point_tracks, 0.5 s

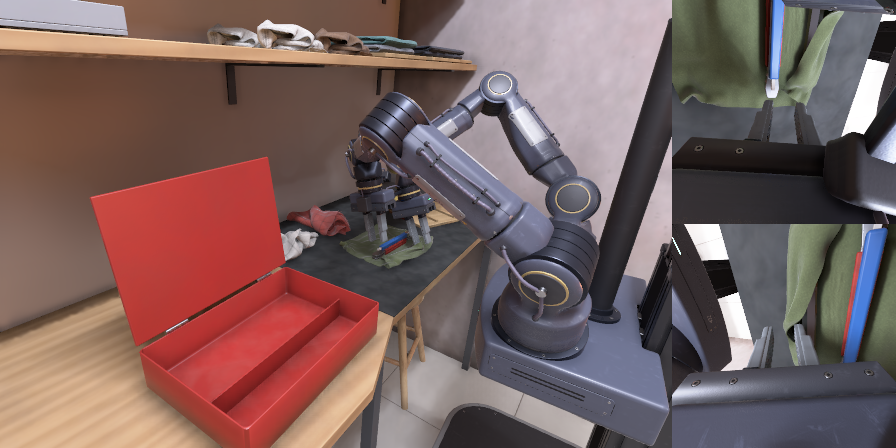R 236 43 1045, 29 95 10, -71 14 70, 25. L 109 33 992, 17 96 21, 74 1 -67, 26. Base. Camera 471, 2 -93 -38
0: (409.0, 196.9, 1.033)
1: (427.8, 237.8, 1.030)
2: (413.8, 239.5, 1.061)
10: (369.8, 190.6, 0.967)
11: (384.0, 235.9, 0.977)
12: (369.6, 235.3, 1.008)
base: (0.000, 0.000, 0.000)

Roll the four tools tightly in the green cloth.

0: (407.3, 197.8, 1.037)
1: (423.4, 238.7, 1.040)
2: (414.7, 239.8, 1.059)
10: (369.7, 190.7, 0.967)
11: (383.9, 236.0, 0.977)
12: (369.6, 235.3, 1.008)
